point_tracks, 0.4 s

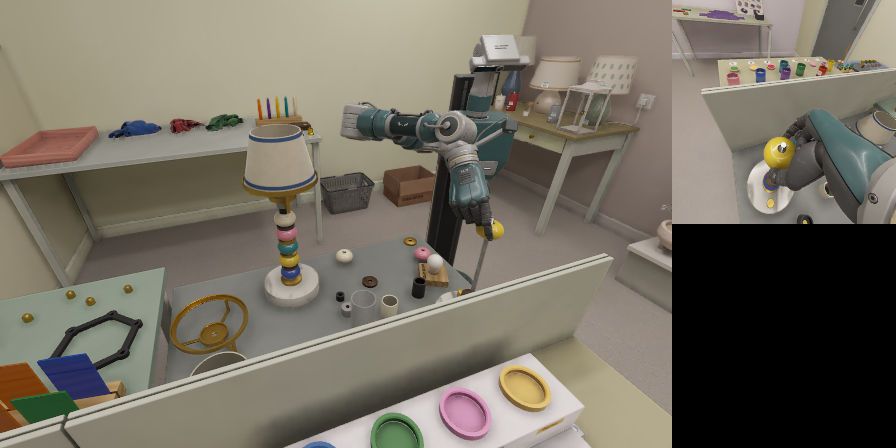R 326 5 698, 44 84 33, -35 50 -79, 32, tips 14 15 124, 14 79 125, 6 45 63, -10 43 56, -22 42 51. Base. Camera 659, -1 -86 -52
0: (471.3, 175.7, 0.658)
1: (488.0, 219.6, 0.718)
2: (488.5, 231.8, 0.677)
3: (0.014, 0.015, 0.124)
4: (0.014, 0.079, 0.125)
5: (0.006, 0.045, 0.063)
6: (-0.010, 0.043, 0.056)
7: (-0.022, 0.042, 0.051)
base: (0.000, 0.000, 0.000)

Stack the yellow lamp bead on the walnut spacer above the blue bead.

0: (461.3, 221.7, 0.714)
1: (477.5, 260.8, 0.768)
2: (477.5, 270.2, 0.739)
3: (0.016, 0.036, 0.120)
4: (0.017, 0.057, 0.121)
5: (0.006, 0.044, 0.064)
7: (-0.022, 0.041, 0.051)
